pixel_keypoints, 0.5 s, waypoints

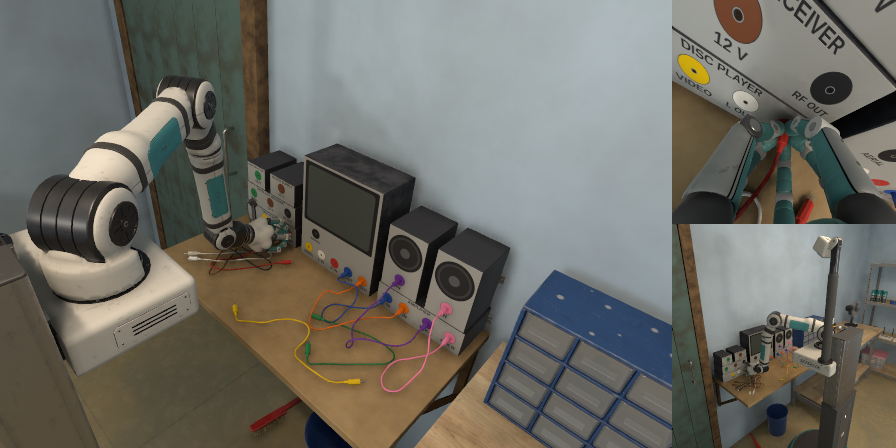R -167 35 1395, 60 3 80, 58 68 -45, 12, tips 0 -12 146, 12 -3 146, 7 11 146, -9 13 147, -15 -5 147. Base. Camera 853, 7 -83 -55

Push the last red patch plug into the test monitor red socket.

R417509488441500494450520484t500484500i514494500m509511500r493509499l489497499 B500500500
